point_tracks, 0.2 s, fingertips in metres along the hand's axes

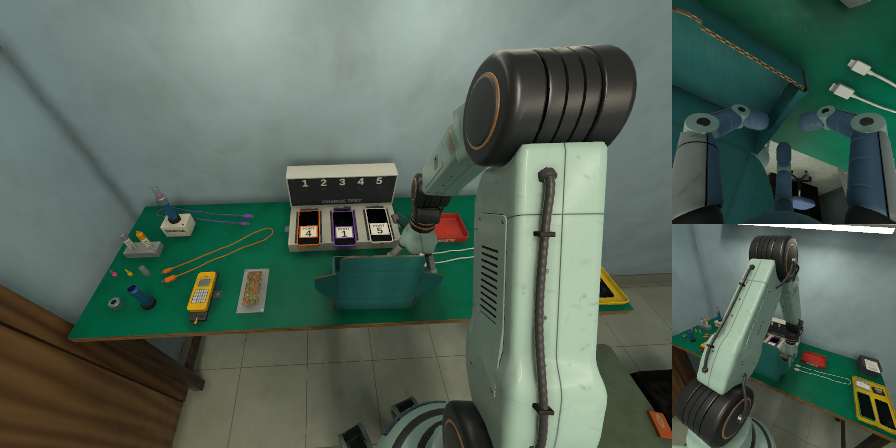R 210 121 760, 0 78 63, 100 -2 2, 37, tips 0 -27 133, 23 13 132, -23 13 132. Base. Camera 720, 0 -67 -74
0: (418.4, 234.0, 0.685)
1: (400.0, 266.7, 0.759)
2: (420.4, 266.2, 0.761)
3 thumb: (0.000, -0.027, 0.133)
4 index: (0.023, 0.013, 0.132)
5 middle: (-0.023, 0.013, 0.132)
base: (0.000, 0.000, 0.000)

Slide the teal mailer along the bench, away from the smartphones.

0: (416.6, 241.3, 0.700)
1: (398.7, 272.6, 0.775)
2: (418.7, 272.1, 0.776)
3 thumb: (0.000, -0.027, 0.132)
